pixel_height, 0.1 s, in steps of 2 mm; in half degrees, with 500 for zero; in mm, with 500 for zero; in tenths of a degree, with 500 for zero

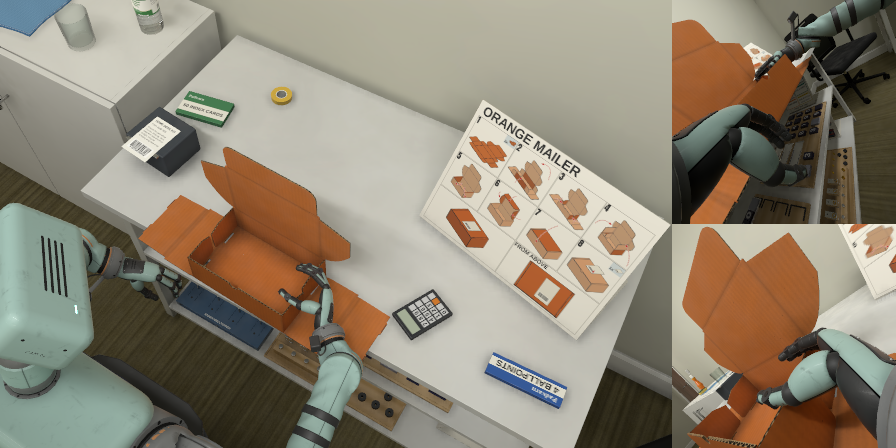R -83 1160 625, -84 0 55, 54 -9 84, 51, tips 15 13 106, 17 71 106, 7 81 106. L -353 1233 638, 32 94 -11, -95 31 -9, 34, tips 13 -16 104, 18 -63 106, 3 -62 105. Base. Camera 1989, 0 84 55, 100 0 0

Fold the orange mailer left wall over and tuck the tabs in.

R292283413499500502503t498495500i500504500m497498500 L146284367482478488498t500500500i500501500m501500500 B500500500
